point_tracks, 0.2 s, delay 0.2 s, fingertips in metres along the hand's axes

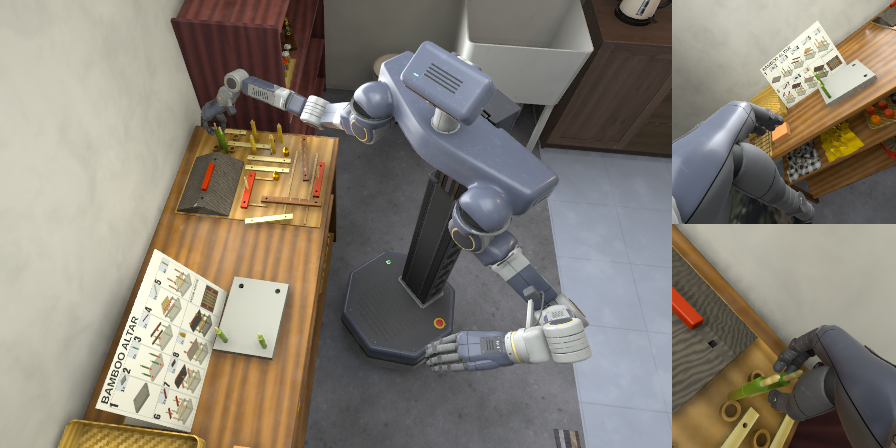R -447 -353 1708, 0 53 85, -99 12 -7, 21, tips 15 29 125, 23 65 126, 6 65 125, -10 40 66, -22 39 59. L 258 280 978, -24 50 83, 97 18 17, 96, tips 15 12 123, 21 -106 124, 4 -106 125, -13 -107 122, -28 -104 102. Base. Camera 1374, 0 -53 -85
0: (208.5, 105.2, 1.607)
1: (221.6, 128.6, 1.710)
2: (210.6, 129.8, 1.707)
3 thumb: (0.015, 0.029, 0.125)
4 index: (0.023, 0.065, 0.126)
5 middle: (0.006, 0.065, 0.125)
6 ring: (-0.010, 0.040, 0.066)
7 little: (-0.022, 0.039, 0.059)
10: (483.1, 336.6, 0.878)
11: (479.5, 356.4, 0.988)
12: (429.6, 349.3, 0.969)
13 thumb: (0.015, 0.012, 0.123)
14 index: (0.021, -0.106, 0.124)
15 middle: (0.004, -0.106, 0.125)
16 ring: (-0.013, -0.107, 0.122)
17 little: (-0.028, -0.104, 0.102)
base: (0.000, 0.000, 0.000)

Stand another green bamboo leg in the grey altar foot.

0: (208.5, 106.2, 1.610)
1: (220.0, 129.6, 1.713)
2: (212.1, 130.4, 1.711)
3 thumb: (0.015, 0.036, 0.124)
4 index: (0.024, 0.060, 0.125)
5 middle: (0.006, 0.062, 0.125)
7 little: (-0.021, 0.039, 0.059)
10: (483.0, 336.6, 0.878)
11: (479.2, 356.4, 0.988)
12: (429.4, 349.3, 0.969)
